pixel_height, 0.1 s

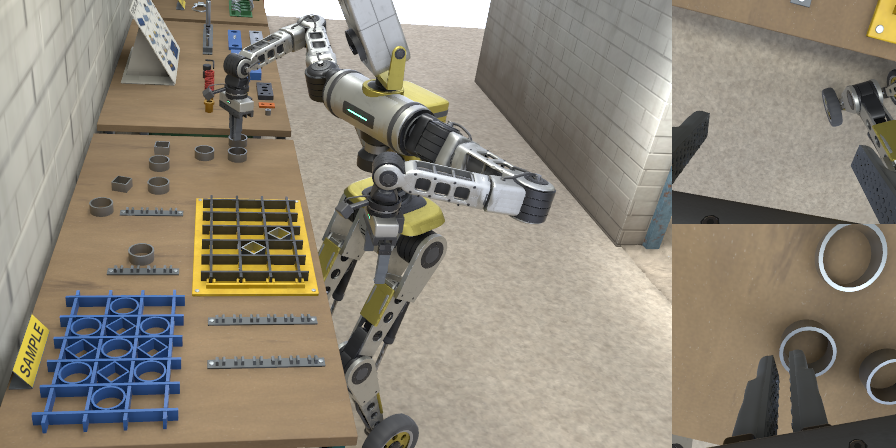R -208 885 1967, 0 100 0, -63 0 78, 10. L 161 823 1263, 0 100 0, -14 0 99, 110. Base. Camera 975, 5 51 86, 100 -10 0

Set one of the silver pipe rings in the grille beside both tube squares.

R237132084501502500500 L373260151
